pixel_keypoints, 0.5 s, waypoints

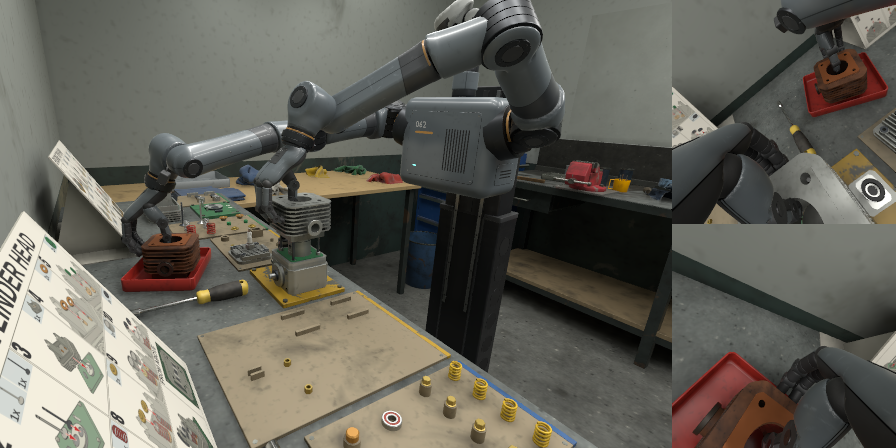R -426 50 858, 21 92 32, -96 25 -8, 44, tips 17 17 123, 26 77 124, 6 77 124, -15 77 121. L -111 -25 763, 17 89 42, 82 -36 44, 23, tips 17 -26 123, 25 -66 125, 6 -66 124, -14 -65 121. Base. Camera 379, 4 -95 -29

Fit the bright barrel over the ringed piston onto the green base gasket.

R297457500330525500305535500t500500500i500500500m500500500r500500500 L432405504452483501440491509t506457479i498528489m500515493r501508498 B500500500
